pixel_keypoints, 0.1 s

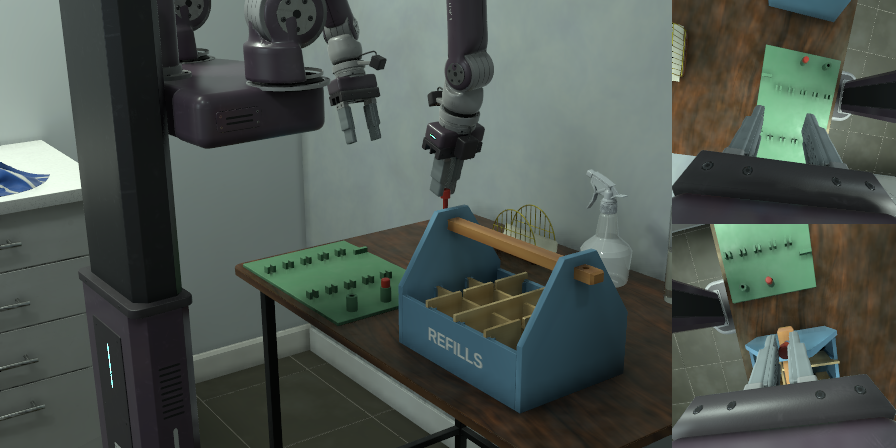R 191 -68 1621, -13 84 53, 85 -18 50, 16. L 56 -182 1873, 21 98 -1, -85 17 -50, 50. Base. Camera 701, -3 -95 -30

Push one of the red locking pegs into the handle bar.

R619357501601448503610445499 L514283500 B500500500
